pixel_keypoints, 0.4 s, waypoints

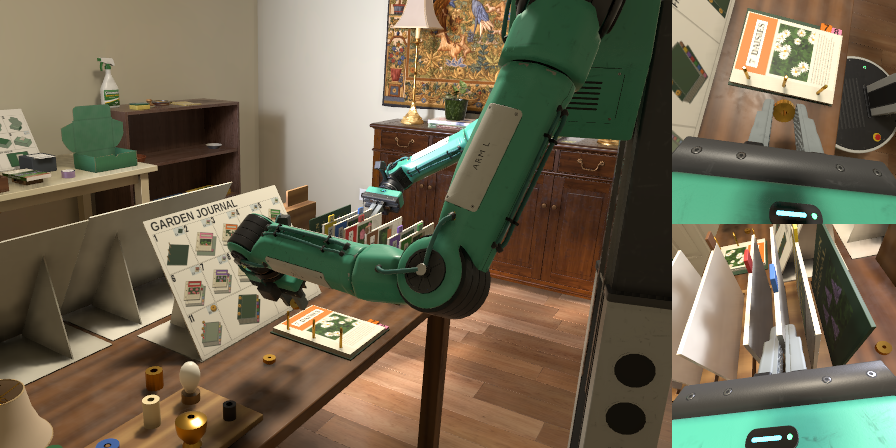R 92 -9 1700, -49 66 -58, -84 -18 50, 5. L -80 152 1178, 29 60 75, 87 17 -47, 24. Base. Camera 612, 3 -96 -29

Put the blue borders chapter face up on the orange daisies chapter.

R553391480536416471531415469 L437564500463615504455611495 B500500500
